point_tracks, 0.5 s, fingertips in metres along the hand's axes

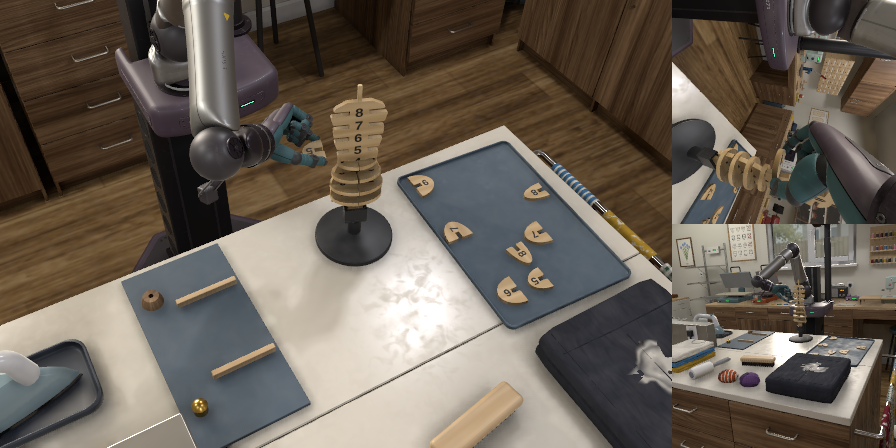R -34 -124 1213, 81 24 54, -21 -73 65, 25, tips 14 22 124, 15 79 125, 6 45 62, -10 43 56, -22 42 51. Base. Camera 1950, 1 -66 -75
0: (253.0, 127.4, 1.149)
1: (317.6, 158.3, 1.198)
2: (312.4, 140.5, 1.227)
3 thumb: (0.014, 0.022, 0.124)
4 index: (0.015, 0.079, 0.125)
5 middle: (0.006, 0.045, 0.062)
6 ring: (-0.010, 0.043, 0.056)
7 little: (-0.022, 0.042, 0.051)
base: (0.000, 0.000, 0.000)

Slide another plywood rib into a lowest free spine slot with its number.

0: (262.7, 127.9, 1.150)
1: (326.1, 155.5, 1.205)
2: (322.5, 143.8, 1.224)
3 thumb: (0.014, 0.033, 0.122)
4 index: (0.016, 0.068, 0.124)
